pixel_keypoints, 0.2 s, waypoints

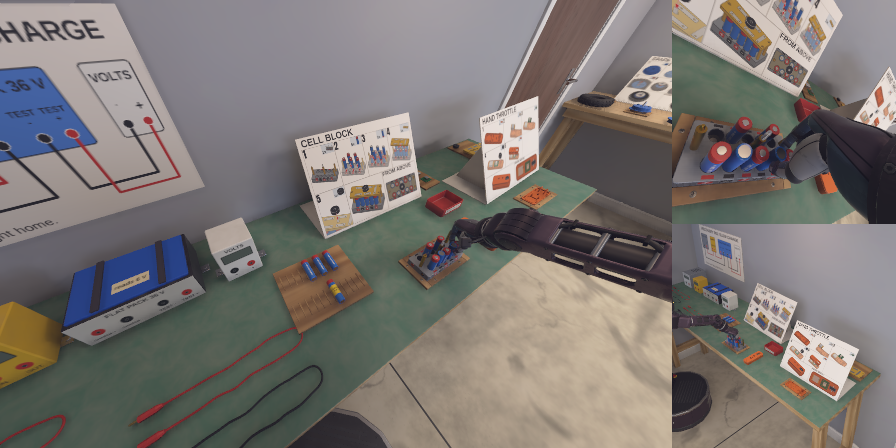R 313 59 593, -1 68 73, 0 -73 68, 6, tips 12 26 105, 13 52 106, 6 37 57, -9 35 51, -18 33 46. Base. Camera 527, 0 -72 -70

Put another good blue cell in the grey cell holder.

R636486506617538510615530500t501505499i501495499m500500500r500500500l500500500 B500500500
